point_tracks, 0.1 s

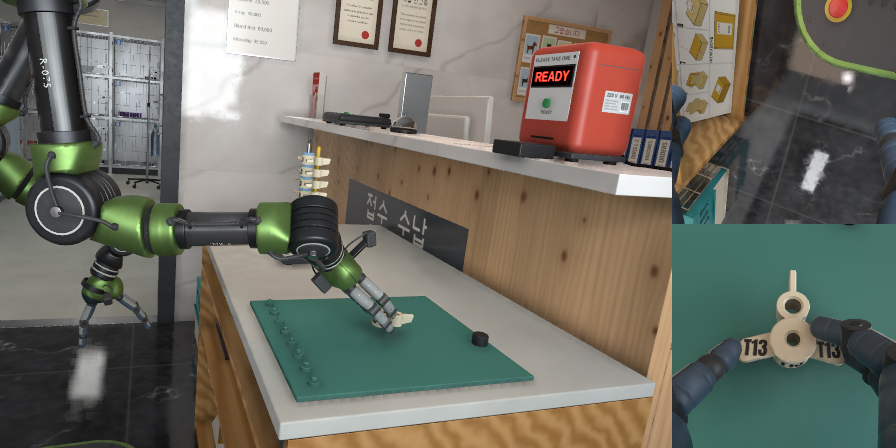R 71 153 927, 60 70 38, 42 14 -90, 57, tips 0 -37 145, 12 26 145, -12 47 147. L -533 260 1292, 13 94 31, -89 24 -38, 126, tips 0 75 145, 12 -74 147, -12 -74 147. Base. Camera 1118, 9 -97 -21
0: (334.8, 264.6, 0.882)
1: (365.8, 305.3, 0.962)
2: (387.3, 317.9, 0.893)
3: (0.000, -0.037, 0.145)
4: (0.012, 0.026, 0.145)
5: (-0.012, 0.047, 0.147)
10: (101.1, 285.7, 1.255)
11: (81.6, 340.6, 1.264)
12: (145.2, 321.3, 1.320)
13: (0.000, 0.075, 0.145)
14: (0.012, -0.074, 0.147)
15: (-0.012, -0.074, 0.147)
base: (0.000, 0.000, 0.000)

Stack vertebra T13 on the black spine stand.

0: (332.1, 232.4, 0.894)
1: (364.9, 276.2, 0.968)
2: (381.8, 284.3, 0.912)
3: (0.000, -0.013, 0.140)
4: (0.012, 0.018, 0.143)
5: (-0.012, 0.014, 0.142)
10: (101.0, 285.7, 1.255)
11: (81.6, 340.6, 1.264)
12: (145.1, 321.2, 1.320)
